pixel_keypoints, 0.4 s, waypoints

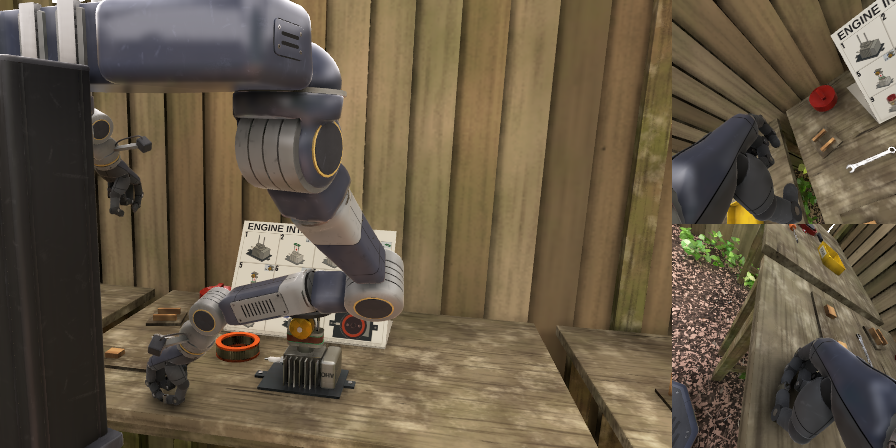R -325 344 1016, -3 98 18, -83 -13 54, 0, tips 18 35 106, 19 55 108, 6 43 71, -10 40 63, -21 39 57. L -484 -21 1229, -4 98 18, -10 18 -98, 33, tips 15 -14 109, 15 -80 110, 6 -43 74, -10 -41 66, -22 -40 59. Base. Camera 533, 3 -98 -18

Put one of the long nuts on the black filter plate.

R330663497t500505498i500493497m500500495r500501495l500501496 L291408500286488497299482503t500500500i500500500m500500500r500500500l500500500 B500500500
